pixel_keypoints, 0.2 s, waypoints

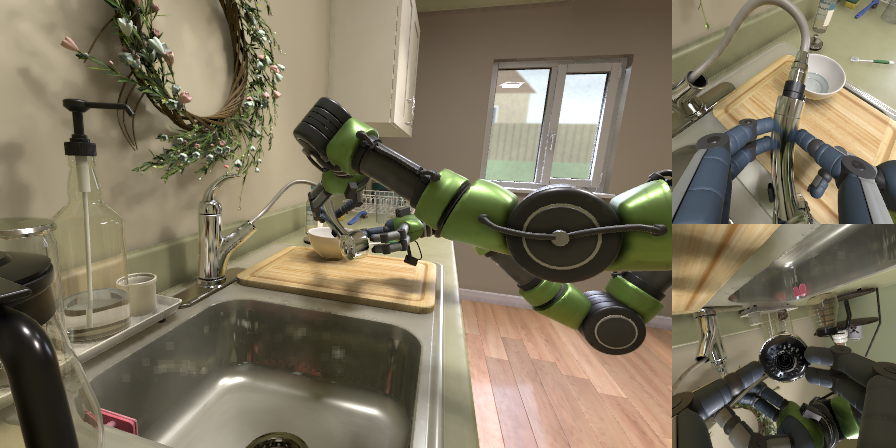R 55 39 689, -83 25 -50, 53 6 -84, 39, tips 0 -29 130, 12 28 131, -12 28 131. L -12 -24 736, -27 56 78, 94 -4 35, 20, tips 0 20 145, 12 -18 146, -12 -18 146. Camera 468, 4 -98 -18

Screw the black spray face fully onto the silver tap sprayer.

R568505501518526496533530503t500500500i500500500m500500500 L510425500499481496488481503t500471486i500525488m500528487
